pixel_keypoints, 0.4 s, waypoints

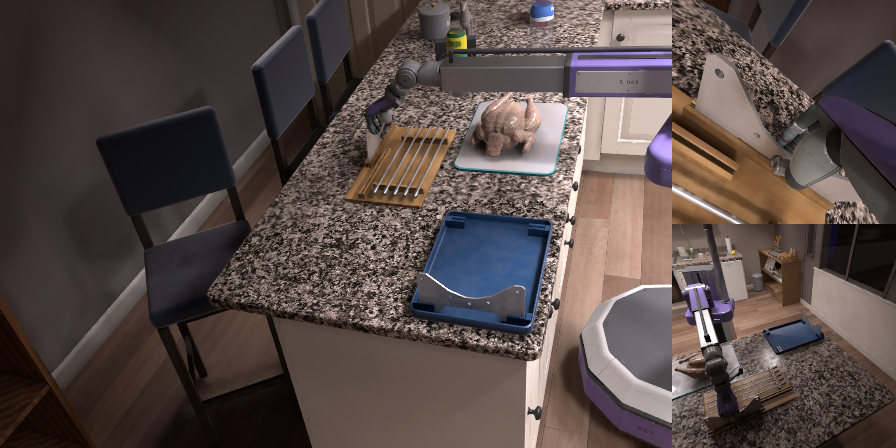R 136 -282 2050, 16 79 59, -92 -11 38, 5, tips 15 37 122, 21 60 122, 4 56 123, -13 55 120, -28 54 107. Base. Camera 1072, -16 -79 -59

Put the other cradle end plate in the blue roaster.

R537314500545366501539365499t501511496i500500500m500495497r500499500l500504501 B500500500
